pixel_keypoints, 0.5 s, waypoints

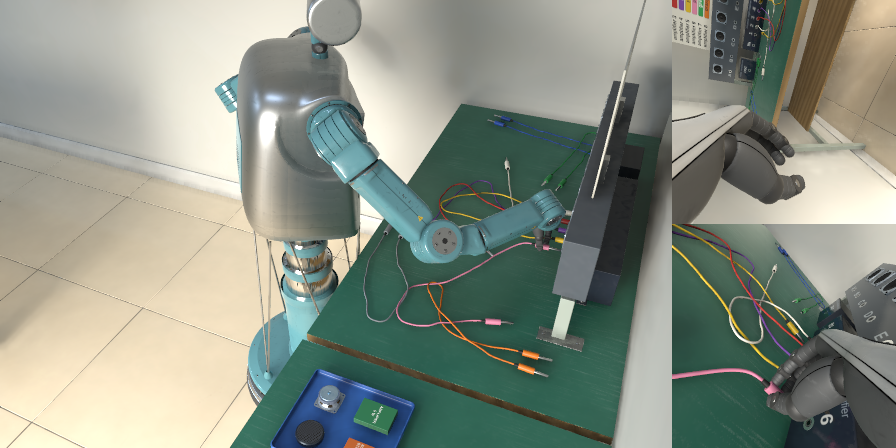R 529 49 1627, 12 77 62, 42 -61 67, 8, tips 15 35 124, 21 58 125, 3 58 125. L 3 -427 2169, 33 38 87, -84 -30 45, 25, tips 15 -27 124, 21 -66 125, 4 -67 125. Base. Camera 1114, -4 -78 -62

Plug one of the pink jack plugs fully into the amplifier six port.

R713474495708533497709525494t501517494i499491497m501493497 L488284500495312499504316501t500500500i500499500m500499500 B500500500
